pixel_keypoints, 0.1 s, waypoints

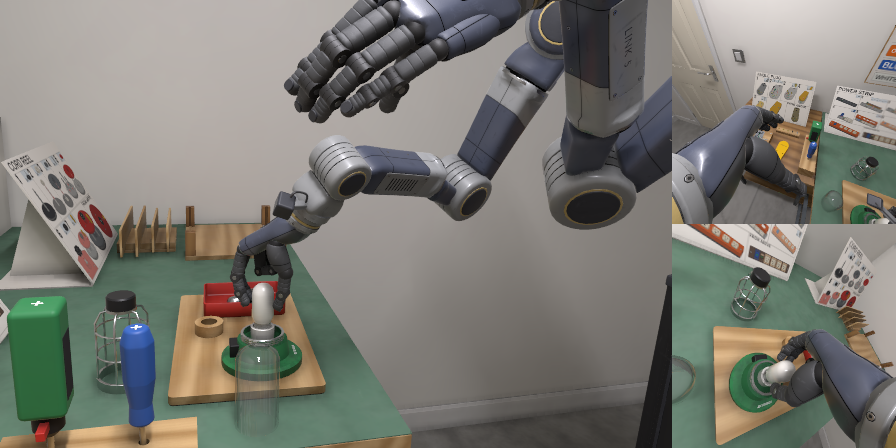R -110 113 814, -3 97 24, -91 -13 41, 37, tips 15 21 124, 24 73 126, 7 73 125, -10 40 63, -22 40 58. L 12 -107 445, -55 65 52, 63 -8 77, 96, tips 15 12 123, 21 -106 124, 4 -106 125, -13 -107 122, -28 -104 102. Base. Camera 423, 5 -97 -23

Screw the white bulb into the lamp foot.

R426495501446612508407607492t499500500i500500500m500500500r500500501l500500500 L609125502552315502467292502 B500500500
